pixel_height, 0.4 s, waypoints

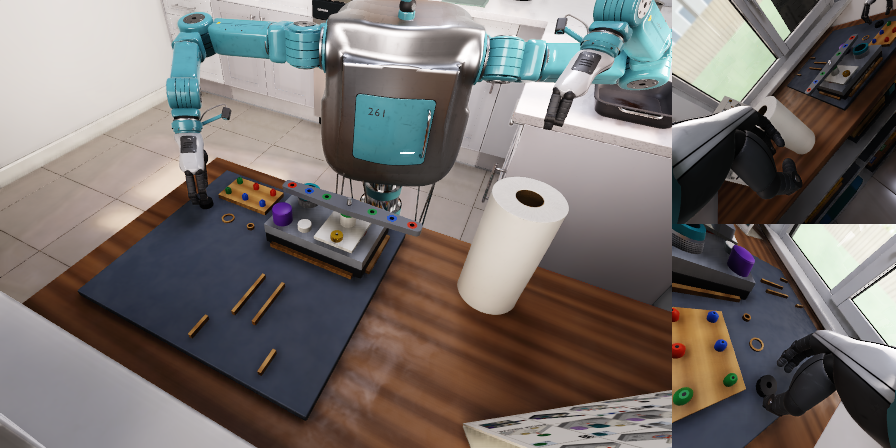R -304 588 735, -1 100 0, 11 0 -99, 47, tips 15 16 124, 24 77 125, 7 78 125. L 427 370 683, 0 100 0, 62 0 79, 12, tips 17 -27 106, 18 -66 108, 7 -43 74. Base. Camera 650, 2 68 73, 100 -2 0

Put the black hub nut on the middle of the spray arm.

R205199034500500499493t500503500i500497500m500498500 L550125280500500500501t500500500i501500500m500500500
